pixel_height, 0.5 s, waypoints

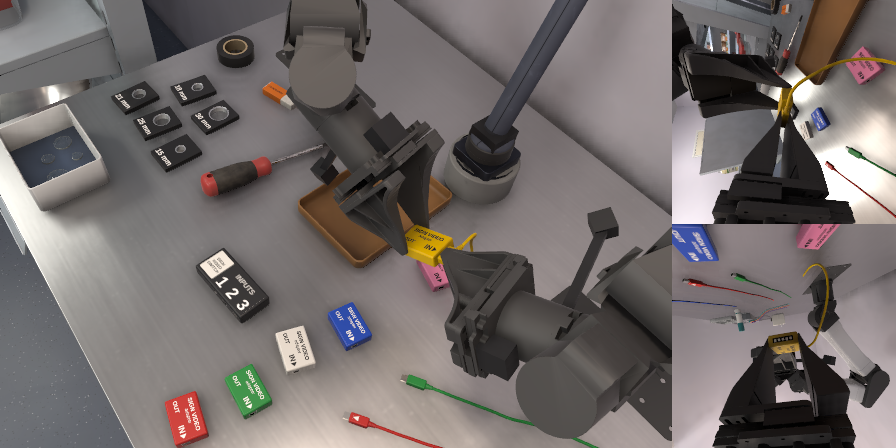R 100 521 364, 66 46 -59, 67 -1 74, 34. L 139 503 324, -70 40 59, 30 92 -26, 7. Camera 656, 3 81 59, 100 -4 0

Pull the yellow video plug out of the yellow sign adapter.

R416231149501500499490 L462255167500500499493
